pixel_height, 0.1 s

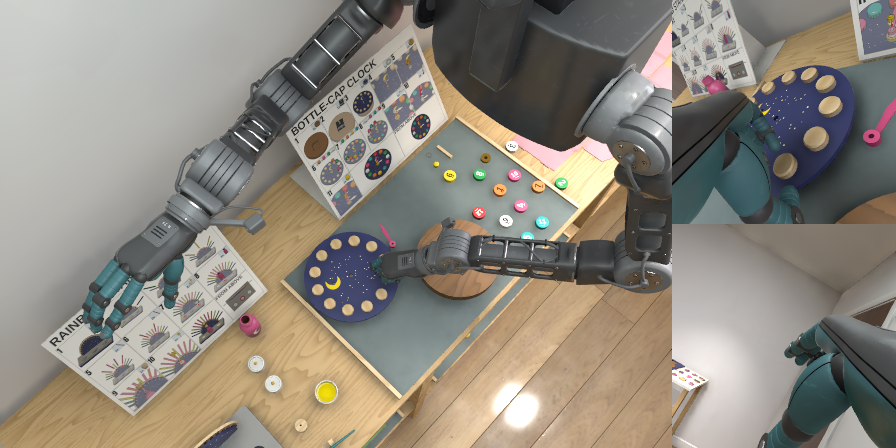R -329 789 232, -40 67 -62, -44 -74 -52, 96, tips 15 -12 123, 21 106 124, 4 106 125, -13 107 122. L 31 1391 494, -10 99 0, 99 10 -4, 25, tips 15 -19 109, 16 -74 109, 6 -43 73, -10 -40 65. Base. Camera 1439, -7 91 41, 100 8 0

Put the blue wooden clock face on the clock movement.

R138313649500500500500t500500500i500500500r500500500 L391274044500504501504t501504498i500497499m500500500r500500501 B500500500
